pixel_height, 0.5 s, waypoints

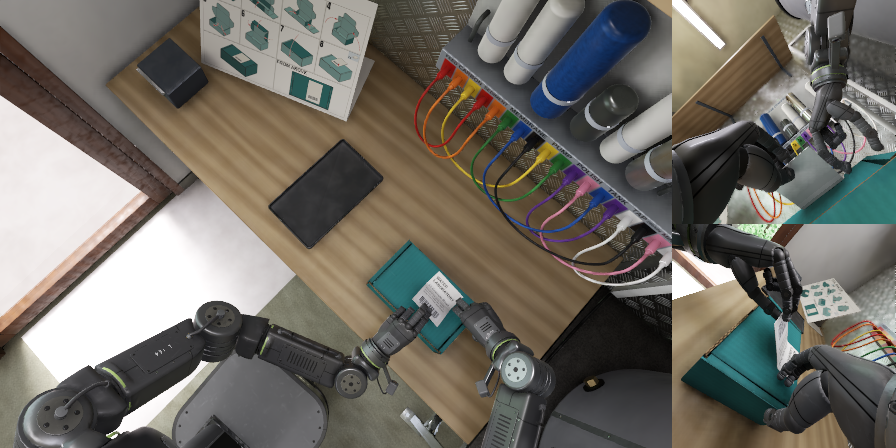R 284 974 9, 9 99 14, -57 -6 82, 37, tips 13 15 104, 20 64 105, 5 64 105, -8 34 56, -18 33 50. L 184 940 22, 67 38 64, -27 93 -26, 0, tips 12 -36 103, 17 -48 106, 3 -48 106, -9 -36 47, -18 -35 43. Base. Camera 1059, 0 98 22, 100 0 0

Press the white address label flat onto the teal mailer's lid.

R466319081499500500499t500500500i500498500m500500500r500500499l500500500 L430307143t499499500i500500500m500500499r500500500l500500500 B500500500
